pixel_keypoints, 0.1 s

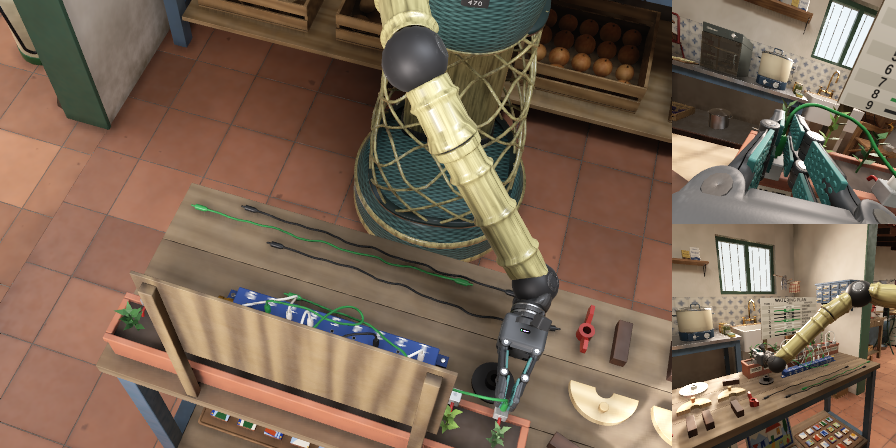R 303 304 1404, -32 82 -47, -95 -27 17, 11. Base. Camera 2308, 0 -52 -85

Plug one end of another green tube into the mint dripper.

R683668506675761507661755506 B500500500
